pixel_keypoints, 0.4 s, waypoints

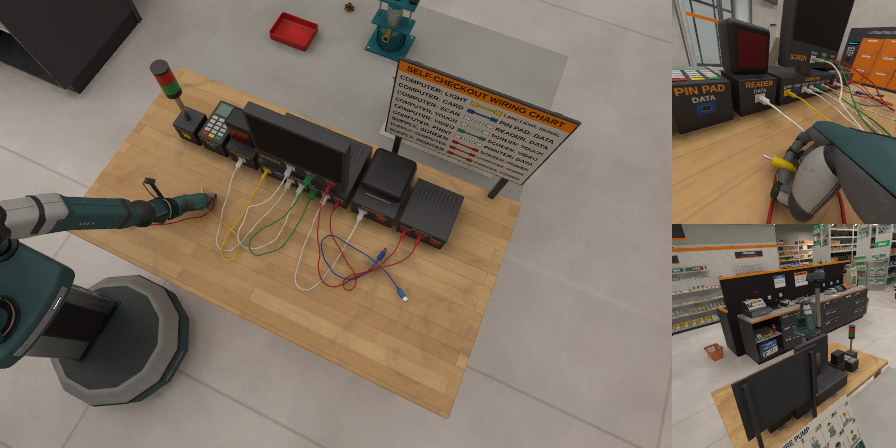R -433 -91 1358, -1 -22 98, 100 -3 0, 0, tips 17 39 105, 19 61 106, 7 44 63. Base. Camera 2088, 0 -35 -94

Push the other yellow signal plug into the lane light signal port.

R352479509363455501372457500t501506497i500495498m500501500 B500500500
